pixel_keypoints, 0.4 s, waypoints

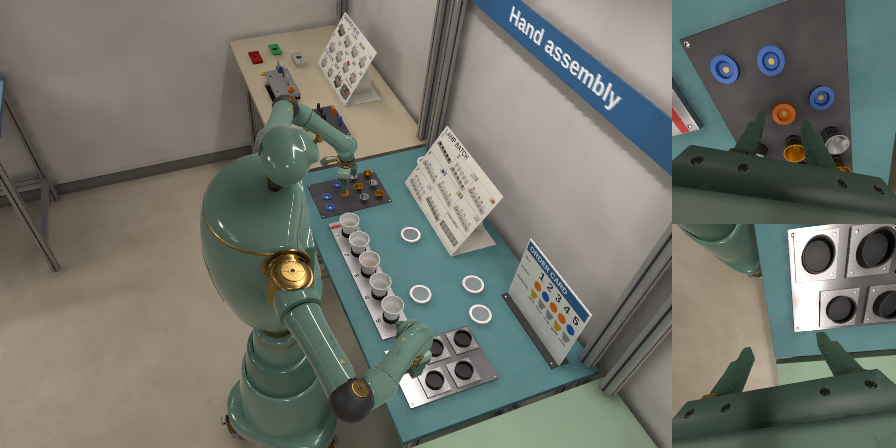R 192 426 1509, -2 68 73, 89 -32 33, 85. L 35 -151 2185, -1 68 73, 16 -72 67, 47. Base. Camera 1547, 2 -68 -73

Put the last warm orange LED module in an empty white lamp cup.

R573694500 L508417509509442508507458509 B500500500
